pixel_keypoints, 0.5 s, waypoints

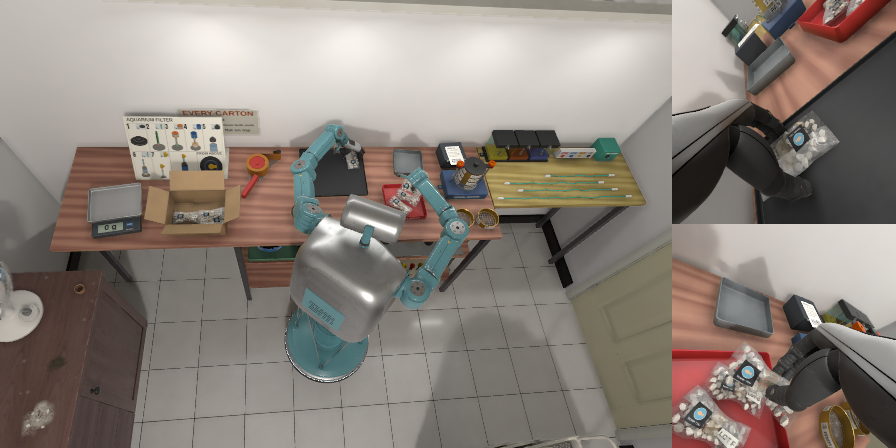R 370 -174 1986, -10 48 87, 60 -67 44, 13, tips 15 28 124, 21 56 126, 5 58 125. L 79 -333 2169, -10 49 87, -98 10 -17, 70, tips 15 -5 124, 21 -89 125, 4 -89 125. Base. Camera 1734, 10 -49 -87

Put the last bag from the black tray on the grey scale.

R585420500577445501579440498t501507498i500496499m500498499 L518379501508402502521401500t500488500i500512500m500513500 B500500500
